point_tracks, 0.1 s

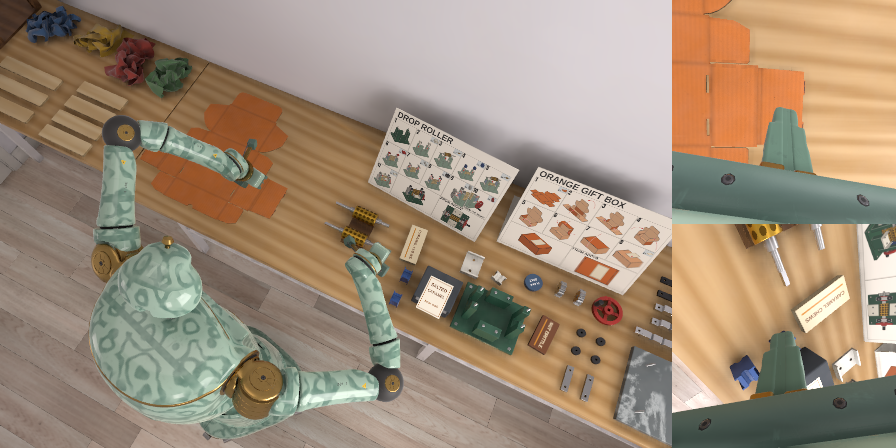R 131 110 1443, 30 0 95, 52 -84 -16, 0. L -246 -148 1565, 24 9 97, 80 55 -25, 0. Base. Camera 1527, -2 -40 -92
0: (369.7, 262.9, 1.328)
1: (377.2, 262.7, 1.444)
2: (380.8, 257.1, 1.441)
10: (243.0, 170.0, 1.449)
11: (261.1, 178.9, 1.563)
12: (256.4, 175.6, 1.568)
base: (0.000, 0.000, 0.000)

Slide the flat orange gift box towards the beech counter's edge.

0: (369.7, 262.8, 1.328)
1: (377.1, 262.5, 1.444)
2: (380.7, 257.0, 1.441)
10: (243.0, 170.0, 1.449)
11: (261.1, 178.9, 1.563)
12: (256.3, 175.6, 1.568)
base: (-0.006, 0.051, 0.025)
